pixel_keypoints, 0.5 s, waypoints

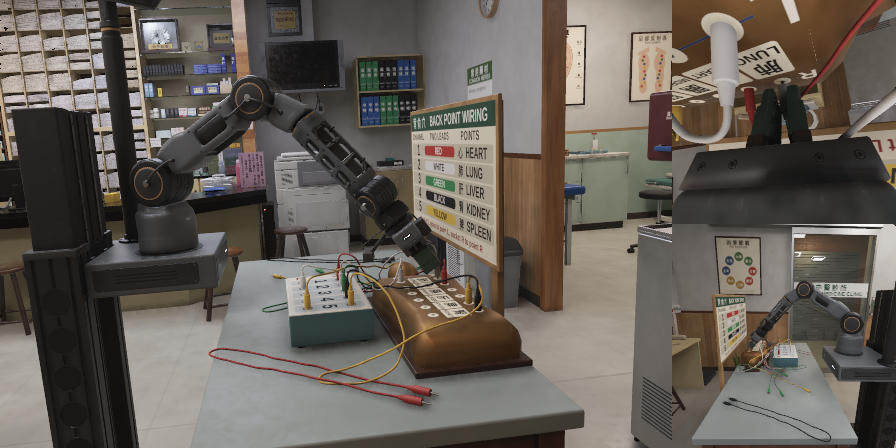R 205 86 1129, 63 77 8, 7 -16 98, 11. Base. Camera 390, -6 -98 -16

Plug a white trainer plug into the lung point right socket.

R560509503593574508593571498 B500500500
